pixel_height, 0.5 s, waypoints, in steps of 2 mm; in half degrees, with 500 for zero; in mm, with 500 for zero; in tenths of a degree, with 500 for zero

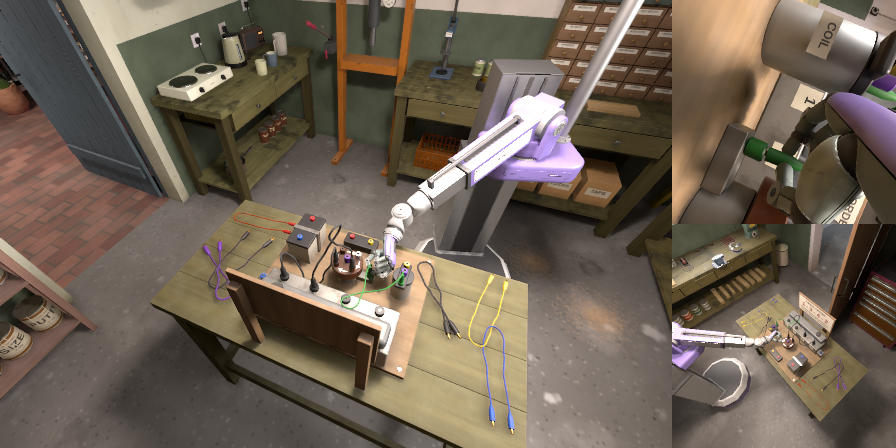R 84 848 594, -87 37 -34, 37 1 -93, 0, tips 16 37 104, 20 57 102, 7 32 71, -8 29 64, -17 31 57. Base. Camera 1762, -2 72 69, 100 2 0

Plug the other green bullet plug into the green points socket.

R366271455500500500501t504516491i502487491m500500500r500500500l500500500 B500500500
